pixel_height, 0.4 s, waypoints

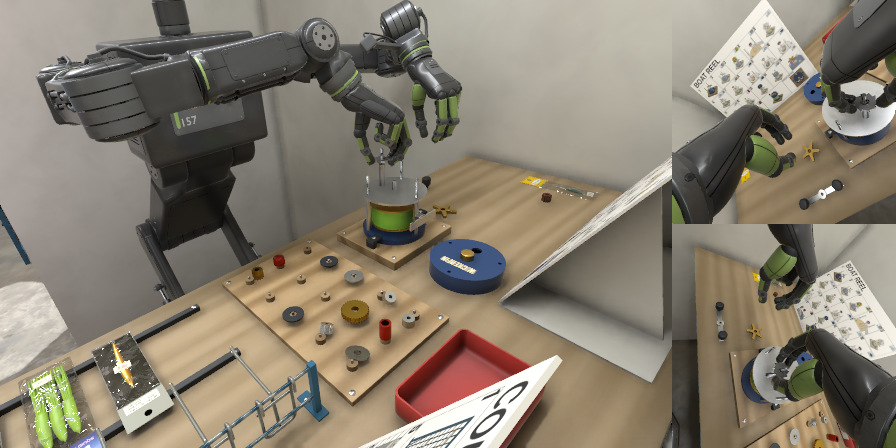R 65 249 678, 0 100 0, 100 0 3, 21, tips 17 30 124, 24 66 125, 6 66 125, -10 43 56, -22 42 51. L 175 235 760, 1 100 0, -60 0 80, 20, tips 15 -29 124, 24 -64 125, 6 -64 125, -10 -40 66, -21 -39 60. Base. Camera 408, -3 49 87, 100 7 0

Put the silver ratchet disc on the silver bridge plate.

R380169134500500500479t501516495i499492498m500493497r500500500l501500500 L430132173500500500501t499500500i500500500m500500500r500500499l500500500 B500500500
